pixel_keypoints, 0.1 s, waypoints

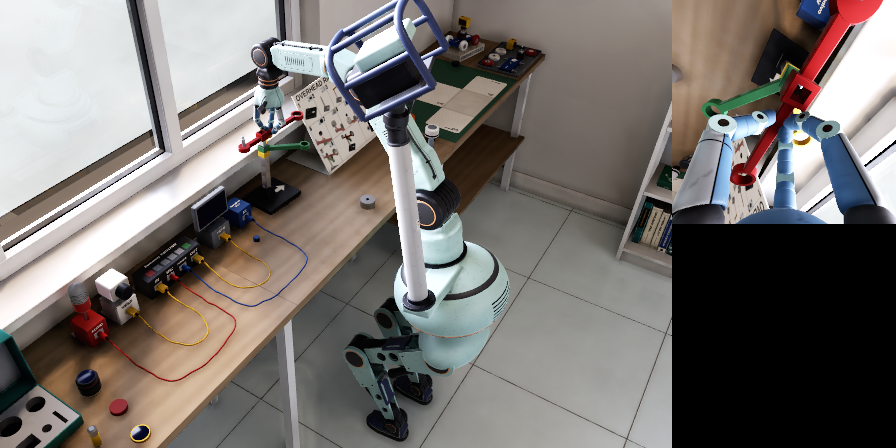R -207 -299 2040, -4 77 63, -78 -42 47, 5, tips 0 -18 144, 5 5 144, -4 5 145. Base. Camera 1309, 0 -78 -63

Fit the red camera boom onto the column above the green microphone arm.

R432308503442365497425353508t500539469i460475444m541474442 B500500500
